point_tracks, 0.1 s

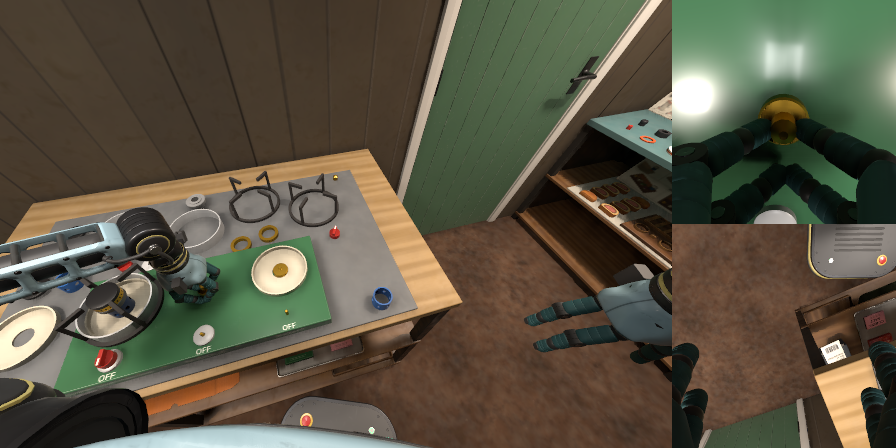R 371 169 369, 0 64 77, -99 -9 7, 112, tips 19 -66 131, 19 66 131, -19 66 131, -19 -66 131. L -307 156 574, 0 64 77, 94 -26 21, 12, tips 19 14 130, 19 -15 130, -19 -4 131, -19 7 131. Base. Camera 611, 0 -64 -77
0: (667.9, 305.3, 0.277)
1: (632.5, 341.9, 0.364)
2: (538.0, 331.2, 0.374)
3: (0.019, -0.066, 0.131)
4: (0.019, 0.066, 0.131)
5: (-0.019, 0.066, 0.131)
6: (-0.019, -0.066, 0.131)
10: (176.3, 264.3, 0.481)
11: (209.4, 288.5, 0.577)
12: (194.5, 292.9, 0.570)
13: (0.019, 0.014, 0.130)
14: (0.019, -0.015, 0.130)
15: (-0.019, -0.004, 0.131)
16: (-0.019, 0.007, 0.131)
base: (0.000, 0.000, 0.000)

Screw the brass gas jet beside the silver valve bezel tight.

0: (668.9, 305.8, 0.276)
1: (633.1, 342.3, 0.364)
2: (538.6, 331.5, 0.373)
10: (171.6, 264.9, 0.479)
11: (202.2, 291.8, 0.571)
12: (194.0, 290.7, 0.573)
13: (0.019, 0.005, 0.127)
14: (0.019, 0.001, 0.124)
15: (-0.019, 0.013, 0.122)
16: (-0.019, -0.009, 0.123)
